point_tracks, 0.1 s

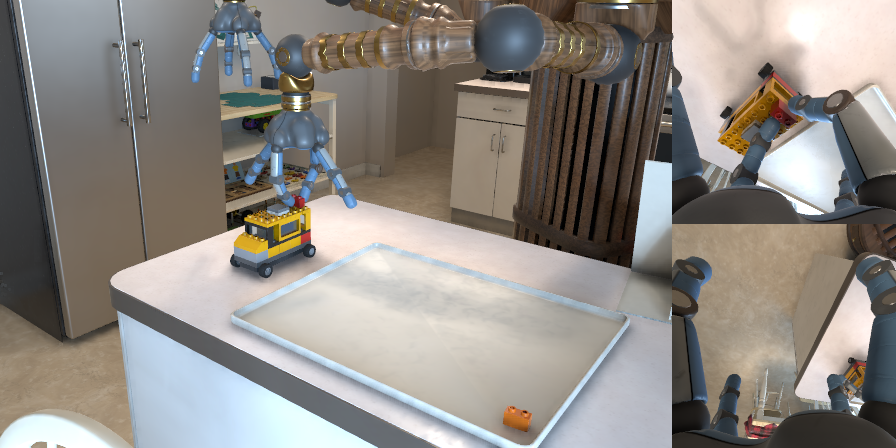R -258 -391 1649, -1 94 35, 37 33 -87, 195, tips 0 -110 179, 109 0 179, 0 109 179, -109 0 179. L -82 -59 1313, -1 95 33, 62 -25 74, 22, tips 0 21 179, 139 0 164, 0 -21 179, -141 0 161. Base. Camera 1439, 1 -94 -35
0: (234.4, 25.7, 1.608)
1: (227.7, 69.0, 1.743)
2: (246.6, 78.8, 1.556)
3: (0.000, -0.110, 0.179)
4: (0.109, 0.000, 0.179)
5: (0.000, 0.109, 0.179)
6: (-0.109, 0.000, 0.179)
10: (295.4, 137.6, 1.274)
11: (302.5, 192.4, 1.329)
12: (289.0, 196.7, 1.298)
13: (0.000, 0.021, 0.179)
14: (0.139, 0.000, 0.164)
15: (0.000, -0.021, 0.179)
16: (-0.141, 0.000, 0.161)
base: (0.000, 0.000, 0.000)

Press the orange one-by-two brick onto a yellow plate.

0: (234.3, 25.7, 1.608)
1: (227.7, 69.0, 1.743)
2: (246.6, 78.9, 1.555)
10: (295.5, 137.6, 1.274)
11: (302.6, 192.4, 1.329)
12: (289.0, 196.7, 1.298)
14: (0.145, 0.000, 0.158)
16: (-0.145, 0.000, 0.158)
